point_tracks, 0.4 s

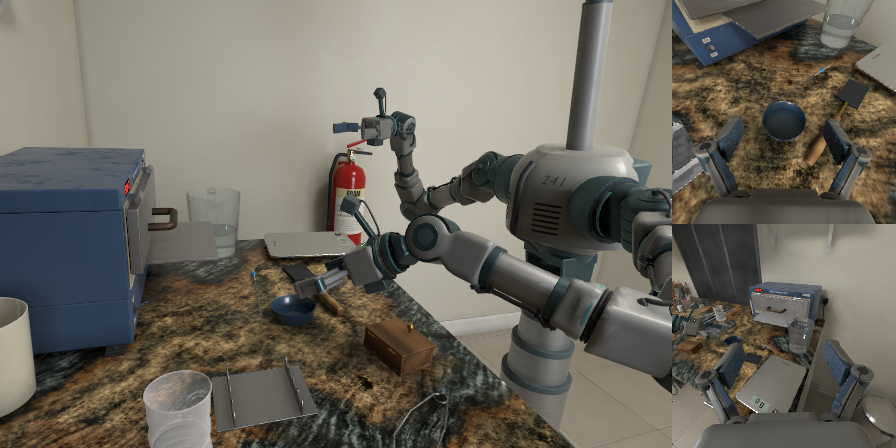R 30 -239 1117, -73 22 -64, -68 -29 68, 96. L -37 92 718, -81 32 48, 43 -23 87, 96. Base. Camera 376, 6 -96 -29
0: (377.8, 126.8, 1.194)
1: (362.9, 133.8, 1.078)
2: (331.6, 127.5, 1.156)
10: (374.3, 258.0, 0.660)
11: (327.9, 267.4, 0.769)
12: (294.7, 291.0, 0.668)
base: (0.000, 0.000, 0.000)

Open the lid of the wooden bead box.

0: (378.0, 126.7, 1.193)
1: (363.1, 133.8, 1.077)
2: (331.8, 127.4, 1.156)
10: (436.9, 241.1, 0.598)
11: (380.3, 251.8, 0.711)
12: (347.5, 274.1, 0.614)
